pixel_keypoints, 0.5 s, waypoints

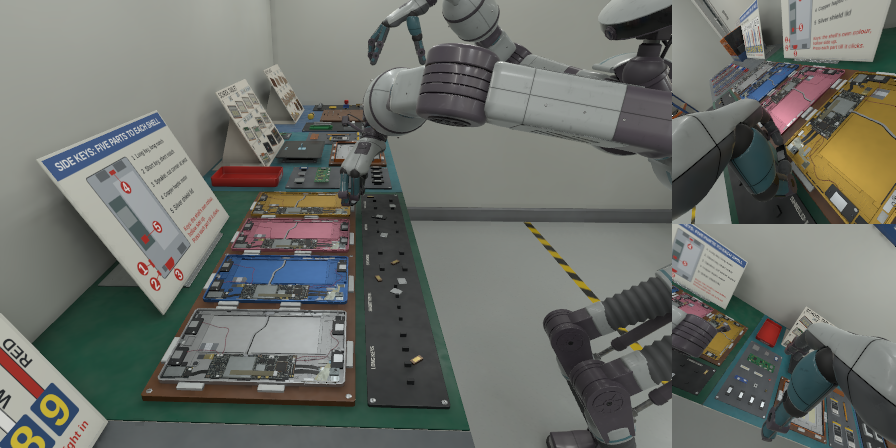R 182 -485 1292, 1 91 41, -100 -3 9, 119, tips 21 -14 152, 30 130 154, 6 130 155. L 43 -54 1143, -5 91 41, 38 -36 85, 17, tips 24 -31 134, 26 -83 136, 9 -54 81. Base. Camera 444, -1 -91 -41

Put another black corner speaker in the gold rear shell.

R563185500 L513402519510466512510470521t500497499i501505498m500500500 B500500500
